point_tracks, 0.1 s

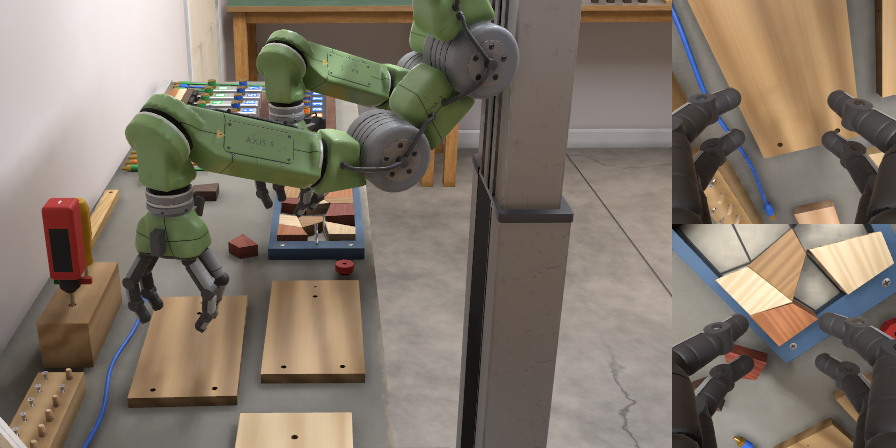R -81 -39 1578, 1 92 39, 80 22 -56, 52, tips 19 -34 146, 18 34 146, -18 34 147, -18 -34 147. L -212 117 1213, 0 92 40, 96 11 -26, 65, tips 19 40 146, 18 -41 147, -18 -41 147, -18 41 147. Base. Camera 679, 0 -92 -40
0: (286.6, 134.9, 1.532)
1: (273.4, 196.4, 1.598)
2: (305.0, 205.0, 1.558)
3: (0.019, -0.034, 0.146)
4: (0.018, 0.034, 0.146)
5: (-0.018, 0.034, 0.147)
6: (-0.018, -0.034, 0.147)
10: (171.2, 228.4, 1.166)
11: (206.4, 314.4, 1.202)
12: (148.9, 305.7, 1.224)
13: (0.019, 0.040, 0.146)
14: (0.018, -0.041, 0.147)
15: (-0.018, -0.041, 0.147)
16: (-0.018, 0.041, 0.147)
base: (0.000, 0.000, 0.000)

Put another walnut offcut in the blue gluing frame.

0: (255.0, 138.6, 1.532)
1: (242.2, 200.0, 1.598)
2: (274.0, 208.5, 1.560)
4: (0.018, 0.034, 0.147)
10: (170.8, 228.5, 1.166)
11: (206.1, 314.5, 1.202)
12: (148.7, 305.8, 1.224)
15: (-0.018, -0.040, 0.147)
16: (-0.018, 0.040, 0.147)
